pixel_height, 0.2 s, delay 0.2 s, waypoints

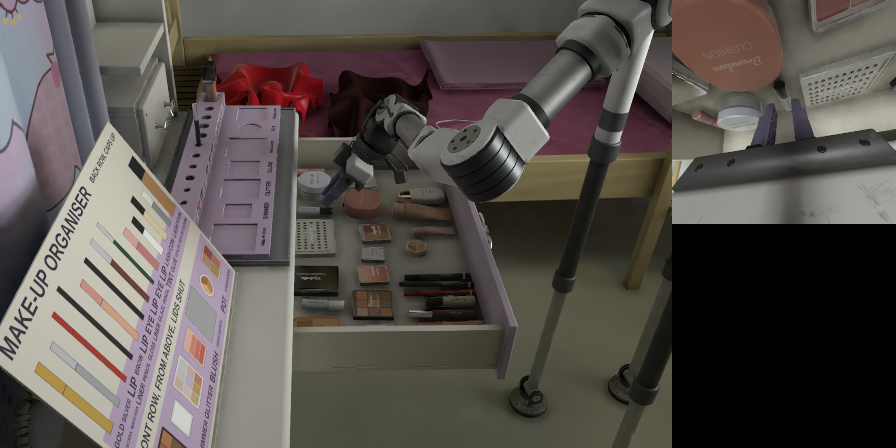R -3 758 1159, -57 82 1, -3 -1 -100, 21. Base. Camera 804, 1 58 81, 100 -2 0

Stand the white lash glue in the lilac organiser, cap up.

R326206020500499500500 B500500500
